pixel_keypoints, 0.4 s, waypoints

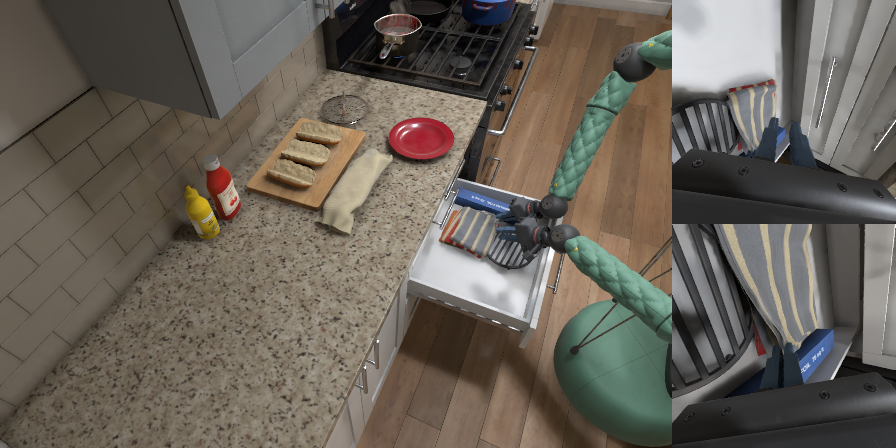R 626 -25 1654, -58 17 80, -64 -71 -31, 3. L 558 31 1462, -59 -6 81, -41 -84 -36, 17. Base. Camera 1366, -8 -64 -76

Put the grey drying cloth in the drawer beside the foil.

R691478503665491504661482502 L697517501662506500665519500 B500499500
